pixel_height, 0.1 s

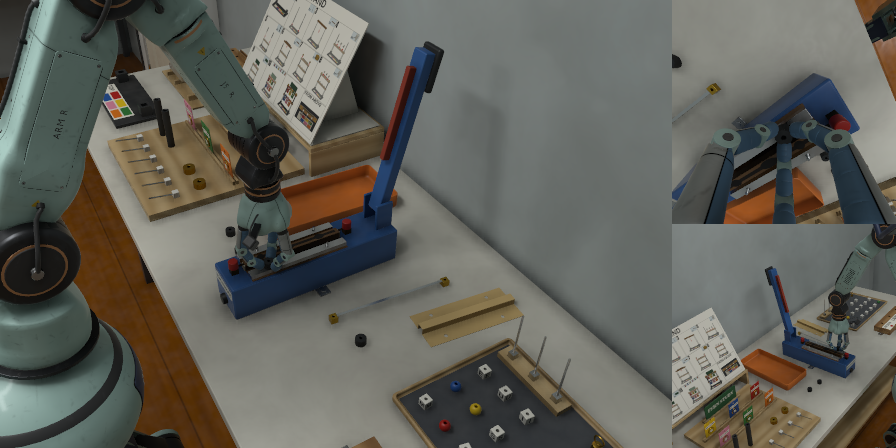R -120 761 858, 0 100 1, -78 -1 63, 15, tips 0 -16 146, 13 8 146, -13 8 147. Base. Camera 863, 0 62 78, 100 0 0

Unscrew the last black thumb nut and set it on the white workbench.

R267258103500507500505t500497500i503502500m497502500
